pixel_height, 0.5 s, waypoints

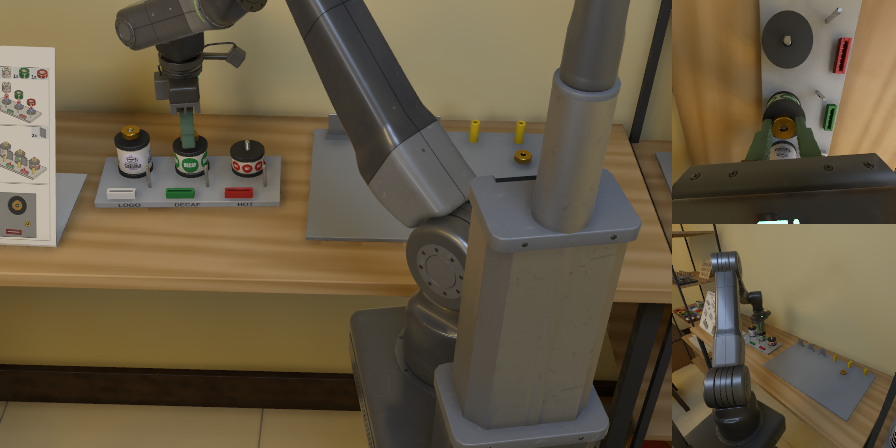R -234 894 1356, -1 100 0, 15 0 -99, 28. Base. Camera 975, 1 62 78, 100 -1 0

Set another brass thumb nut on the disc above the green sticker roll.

R190134079500563499511 B500500499
